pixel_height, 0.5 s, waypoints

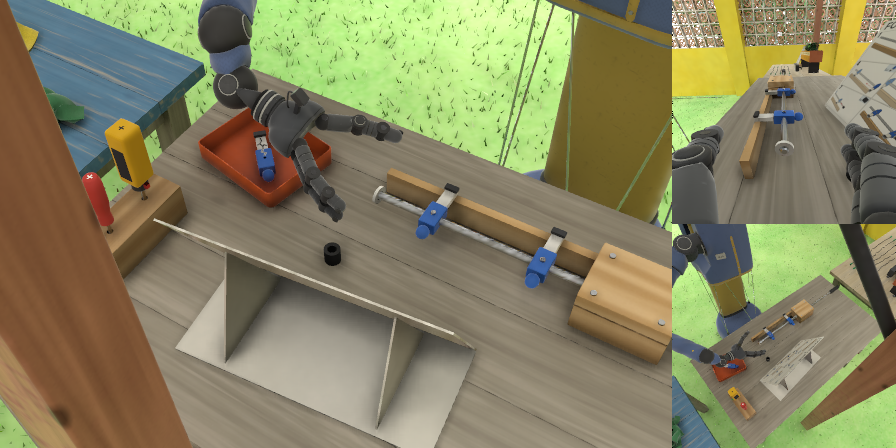R 7 942 918, 81 28 -51, -55 9 -83, 152, tips 0 -92 177, 15 90 178, -15 90 178. Camera 1043, -3 76 65, 100 4 0

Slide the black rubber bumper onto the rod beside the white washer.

R357175101479491535468t500517500i500477500m500477500
